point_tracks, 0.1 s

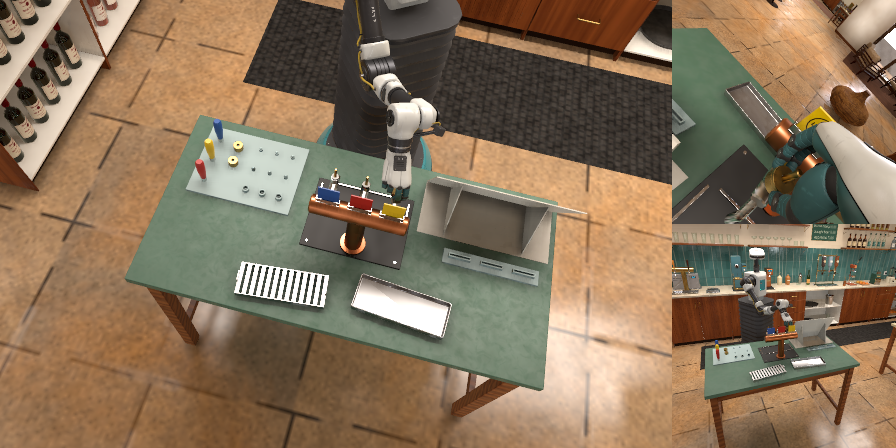R 174 -91 1546, -5 46 89, 0 89 -46, 23, tips 13 27 124, 25 64 125, 6 66 125, -10 43 56, -22 42 51. Base. Camera 1552, 6 -45 -89
0: (404.3, 166.9, 1.439)
1: (396.8, 183.7, 1.556)
2: (397.6, 197.0, 1.536)
3: (0.013, 0.027, 0.124)
4: (0.025, 0.064, 0.125)
5: (0.006, 0.066, 0.125)
6: (-0.010, 0.043, 0.056)
7: (-0.022, 0.042, 0.051)
base: (0.000, 0.000, 0.000)

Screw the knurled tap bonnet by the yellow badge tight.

0: (404.2, 166.8, 1.439)
1: (397.0, 185.9, 1.552)
2: (397.2, 194.5, 1.540)
3: (0.024, 0.060, 0.110)
4: (0.021, 0.046, 0.119)
5: (0.005, 0.050, 0.118)
6: (-0.011, 0.042, 0.056)
